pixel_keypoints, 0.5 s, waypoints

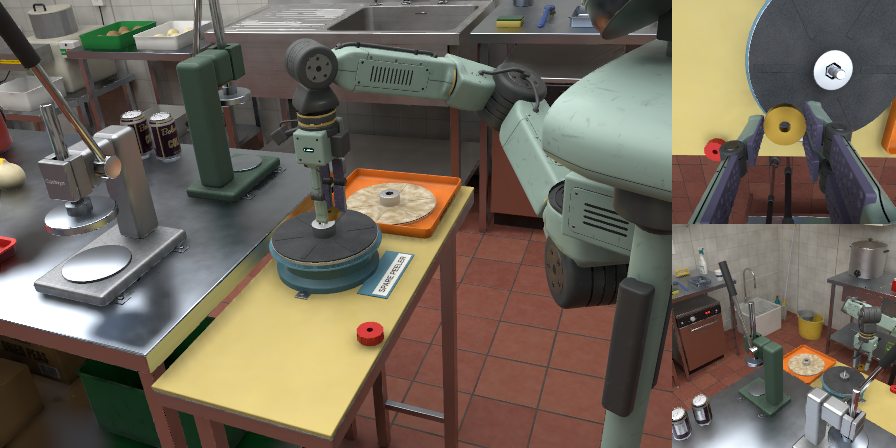R -14 -30 1129, 10 88 47, 41 -47 79, 35. Camera 670, -10 -87 -48

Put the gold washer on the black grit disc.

R476364556479465560488449549
